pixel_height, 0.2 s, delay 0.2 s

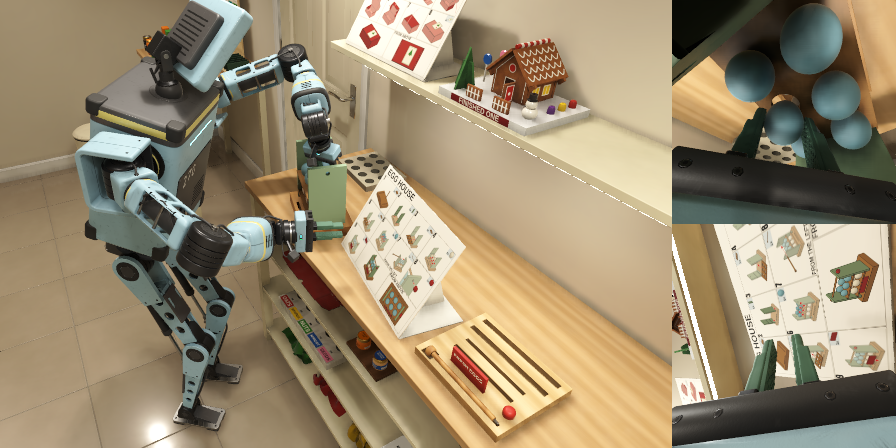R 18 835 1143, 99 4 15, -4 100 0, 20. L -15 827 1452, 19 94 29, -86 1 52, 42. Base. Camera 999, 1 58 81, 100 -1 0

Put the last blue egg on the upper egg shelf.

R337229164500500500499 L327175159500500500497 B500500500
